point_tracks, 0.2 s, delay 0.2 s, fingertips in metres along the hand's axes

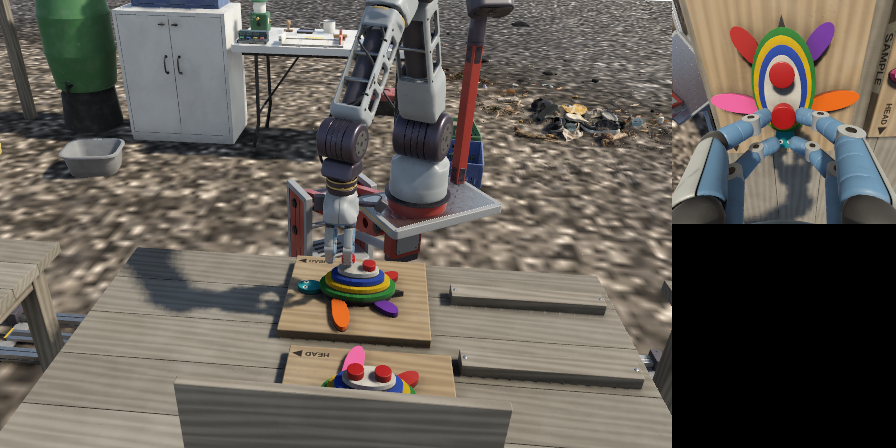R 8 63 1181, -2 87 50, -10 50 -86, 24, tips 19 -20 146, 18 20 146, -18 13 144, -18 -13 144. Camera 752, 2 -87 -49
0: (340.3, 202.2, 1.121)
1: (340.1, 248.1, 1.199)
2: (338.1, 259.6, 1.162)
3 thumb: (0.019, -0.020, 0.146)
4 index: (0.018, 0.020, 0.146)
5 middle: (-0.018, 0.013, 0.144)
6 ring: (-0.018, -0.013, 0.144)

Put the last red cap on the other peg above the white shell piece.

0: (339.1, 207.7, 1.129)
1: (339.3, 255.4, 1.200)
2: (338.0, 263.0, 1.175)
3 thumb: (0.019, -0.015, 0.145)
4 index: (0.018, 0.012, 0.144)
